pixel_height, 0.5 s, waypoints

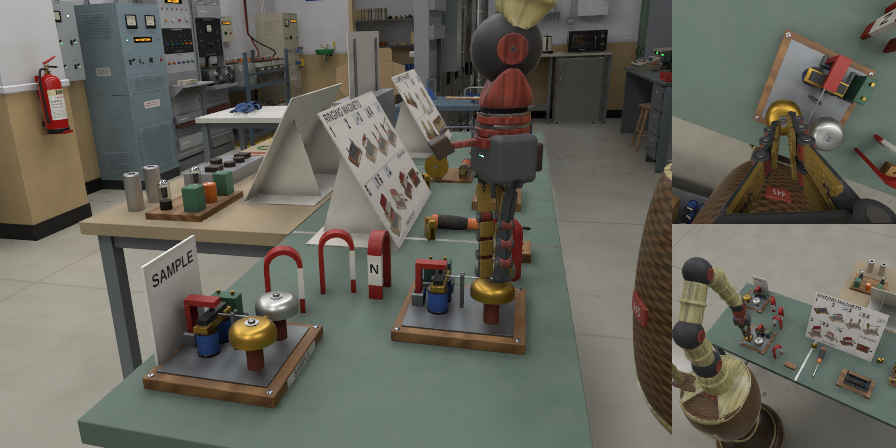R 202 300 724, 0 100 0, -14 0 99, 10. Base. Camera 400, -1 31 95, 100 5 0

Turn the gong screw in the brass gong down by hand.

R497262105500498500504 B500500500
